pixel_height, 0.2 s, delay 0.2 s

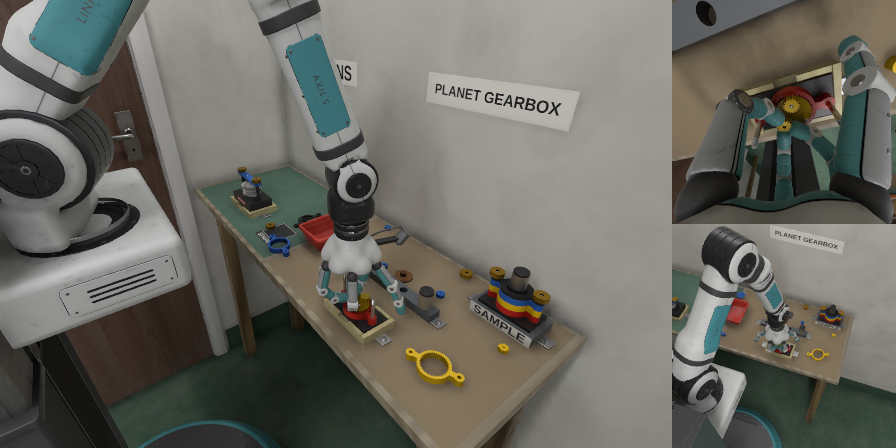R 18 472 527, 0 100 0, -58 0 -81, 11, tips 0 -13 132, 89 -29 145, 8 11 132, -8 11 132, -89 -29 145. Base. Camera 511, -1 50 86, 100 2 0

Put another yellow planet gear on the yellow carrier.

R350300035500500500489t500506496i500500500m496494495r504495496l500500500 B500500500
